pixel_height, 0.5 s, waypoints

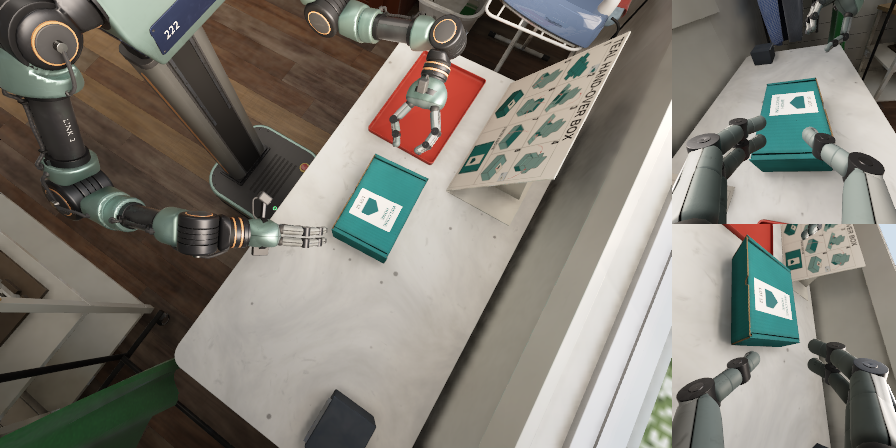R -80 678 175, 83 55 13, 55 -75 -37, 52, tips 0 -35 145, 12 34 147, -12 34 147. L 144 676 388, -33 49 -81, -86 21 47, 39, tips 0 29 145, 12 -27 146, -12 -27 146. Base. Camera 853, -4 96 28, 100 4 0

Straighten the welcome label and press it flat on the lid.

done
